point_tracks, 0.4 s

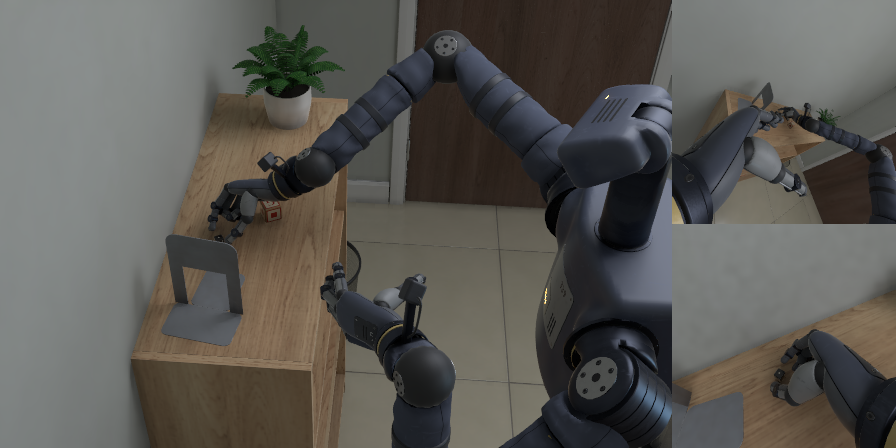R -213 13 1686, -49 86 13, -68 -48 55, 20, tips 15 22 124, 16 71 125, 6 44 74, -10 40 66, -21 39 60. L 57 73 1263, 27 -44 85, 96 8 -26, 96, tips 15 12 123, 21 -106 124, 4 -106 125, -13 -107 122, -28 -104 102. Camera 1150, 0 -75 -66
0: (251.8, 174.3, 1.670)
1: (227.6, 235.2, 1.675)
2: (214.4, 224.8, 1.697)
3: (0.015, 0.022, 0.124)
4: (0.016, 0.071, 0.125)
5: (0.006, 0.044, 0.074)
6: (-0.010, 0.040, 0.066)
7: (-0.021, 0.039, 0.060)
10: (354.1, 321.6, 1.160)
11: (416.8, 279.7, 1.247)
12: (336.0, 271.5, 1.278)
13: (0.015, 0.012, 0.123)
14: (0.021, -0.106, 0.124)
15: (0.004, -0.106, 0.125)
16: (-0.013, -0.107, 0.122)
17: (-0.028, -0.104, 0.102)

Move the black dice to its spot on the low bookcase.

0: (250.2, 181.1, 1.677)
1: (225.8, 241.6, 1.682)
2: (212.6, 231.1, 1.704)
4: (0.015, 0.071, 0.125)
5: (0.007, 0.044, 0.074)
7: (-0.021, 0.039, 0.059)
10: (354.6, 321.7, 1.160)
11: (417.3, 279.7, 1.247)
12: (336.5, 271.5, 1.277)
